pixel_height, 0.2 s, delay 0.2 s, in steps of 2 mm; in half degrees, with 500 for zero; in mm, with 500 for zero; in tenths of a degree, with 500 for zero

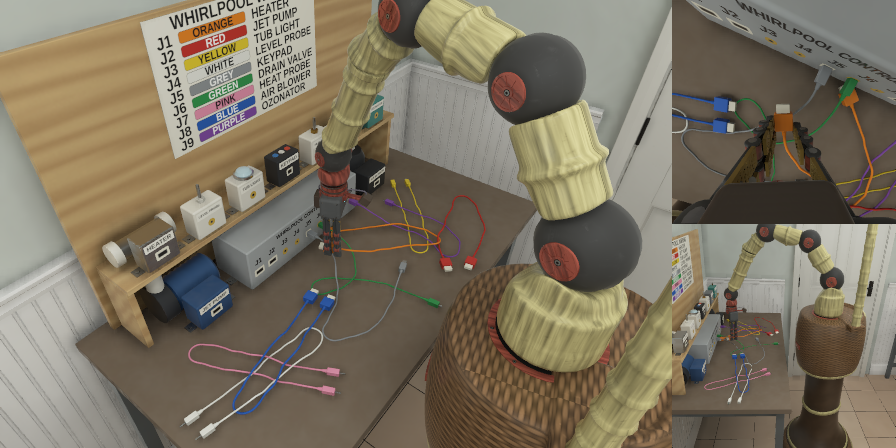R -9 850 939, 0 100 1, 23 -1 97, 27. Base. Camera 1777, 0 64 77, 100 1 0

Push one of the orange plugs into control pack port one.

R305264467499537501491 B500500500
